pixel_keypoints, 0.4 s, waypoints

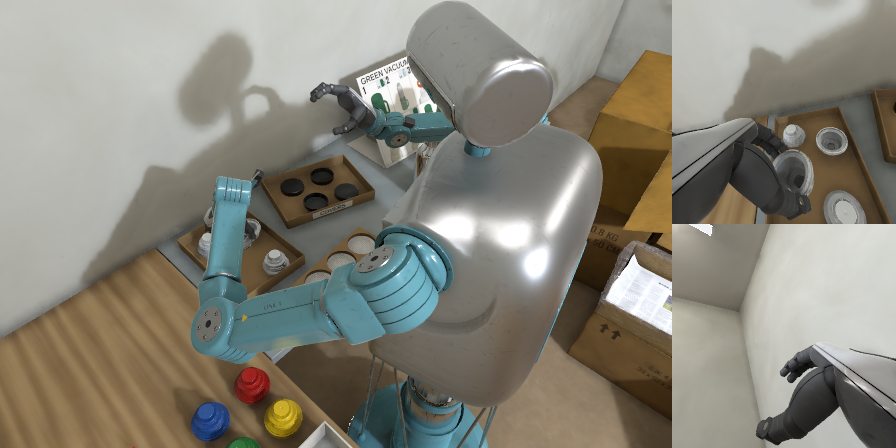R -17 -239 1008, -62 45 -65, -50 -86 -12, 68, tips 15 5 125, 21 88 126, 4 88 125. L -238 23 1124, 30 51 80, 92 7 -39, 61, tips 15 -7 125, 21 -82 125, 4 -83 125. Base. Camera 1796, -1 -72 -70

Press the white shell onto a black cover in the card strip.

R516334527498371512475332533t500500500i500500500m500500500 L375474475424489477403499478t501484499i500511499m500506499 B500500500
